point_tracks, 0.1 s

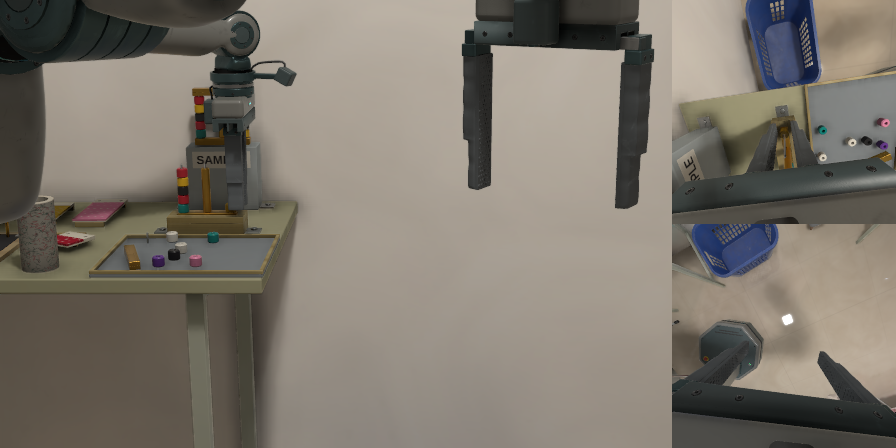R 185 -35 968, 2 97 24, 80 13 -59, 128. L -154 -38 1760, 2 97 24, -7 24 -97, 26. Camera 1244, -2 -97 -25
0: (553.3, 41.9, 0.939)
1: (474.6, 172.9, 1.012)
2: (630.9, 192.0, 0.925)
10: (233.8, 123.0, 1.731)
11: (234.6, 202.0, 1.738)
12: (239.0, 195.6, 1.782)

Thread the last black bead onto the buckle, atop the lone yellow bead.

0: (554.2, 42.4, 0.939)
1: (475.4, 173.2, 1.012)
2: (631.7, 192.5, 0.925)
10: (242.9, 120.0, 1.708)
11: (244.0, 200.0, 1.715)
12: (247.3, 193.6, 1.759)
